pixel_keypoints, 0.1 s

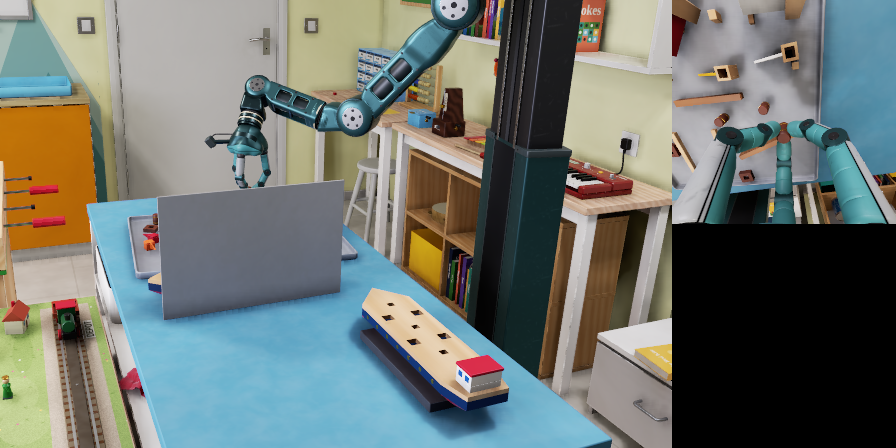R -221 -90 1810, -4 94 34, 30 -31 90, 11, tips 0 -14 152, 12 7 152, -13 8 152. Base. Camera 624, 3 -94 -34

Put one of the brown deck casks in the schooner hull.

R422369484420441487423438482t500510495i487493493m513493493 B500500500
